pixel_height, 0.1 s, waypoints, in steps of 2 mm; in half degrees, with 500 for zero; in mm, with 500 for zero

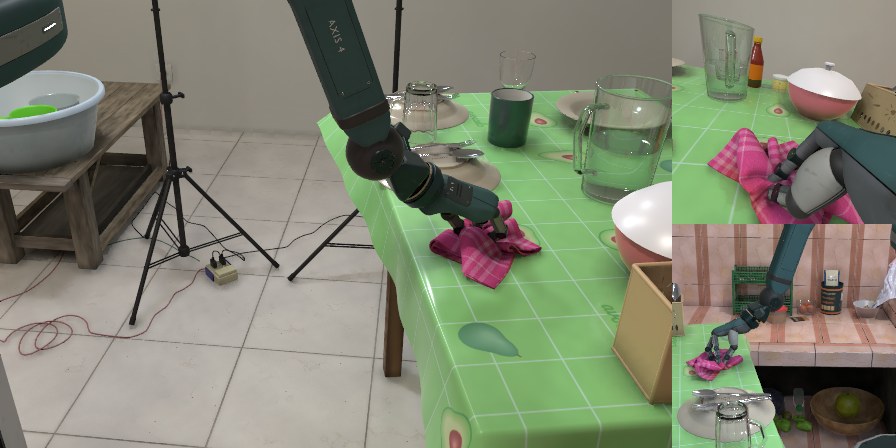R 209 514 904, 22 86 46, 95 -8 -31, 2, tips 14 35 123, 21 46 124, 5 58 122. Camera 1331, 0 48 88, 100 -1 0

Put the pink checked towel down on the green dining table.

R496244406501507501498t505526489i497480490m499499500
